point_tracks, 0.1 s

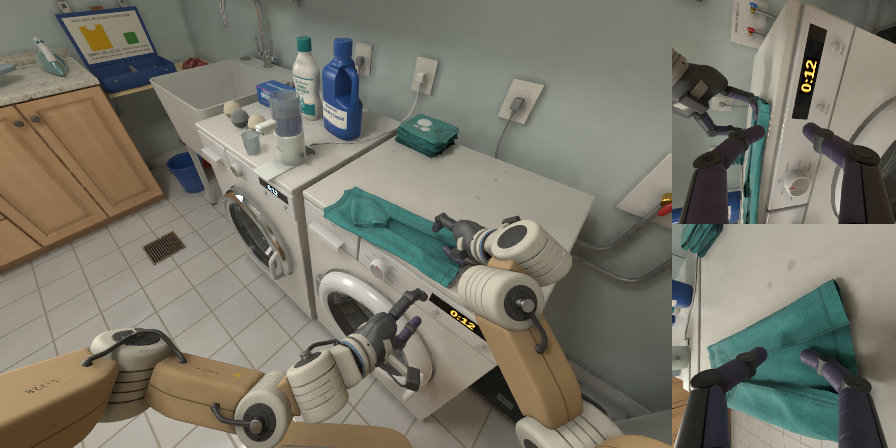R 233 34 588, -9 -2 100, 47 88 6, 35, tips 0 -26 146, 0 25 147. L 154 162 503, 76 -22 61, -7 91 41, 40, tips 0 28 146, 0 -28 146. Base. Head 3 46. Camera 478, 0 -70 -72
0: (475.0, 243.7, 0.468)
1: (436.0, 227.5, 0.586)
2: (447.1, 249.4, 0.589)
3: (0.000, -0.026, 0.146)
4: (0.000, 0.025, 0.147)
10: (374.2, 341.0, 0.430)
11: (414.1, 321.8, 0.515)
12: (420.2, 296.8, 0.491)
13: (0.000, 0.028, 0.146)
14: (0.000, -0.028, 0.146)
base: (0.000, 0.000, 0.000)
head: (0.051, 0.799)

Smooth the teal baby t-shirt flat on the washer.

0: (474.3, 244.3, 0.470)
1: (435.5, 227.9, 0.588)
2: (446.7, 250.0, 0.591)
10: (374.3, 341.0, 0.430)
11: (414.1, 321.7, 0.515)
12: (420.2, 296.9, 0.491)
